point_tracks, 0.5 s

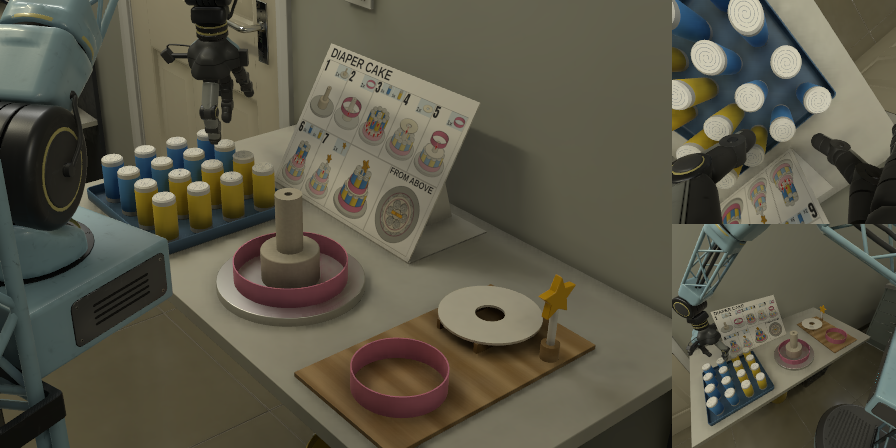R -228 -201 1863, 2 86 52, 14 -51 85, 70, tips 0 -48 176, 30 125 157, 0 45 178, -30 125 157. Base. Camera 839, 0 -88 -47
0: (214.3, 63.4, 1.801)
1: (213.9, 130.6, 1.826)
2: (225.0, 111.4, 1.901)
3: (0.000, -0.048, 0.176)
4: (0.030, 0.125, 0.157)
5: (0.000, 0.045, 0.178)
6: (-0.030, 0.125, 0.157)
base: (0.000, 0.000, 0.000)

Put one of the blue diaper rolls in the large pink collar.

0: (216.8, 80.6, 1.817)
1: (218.3, 143.6, 1.853)
2: (225.6, 130.4, 1.904)
3: (0.000, -0.032, 0.176)
5: (0.000, 0.029, 0.178)
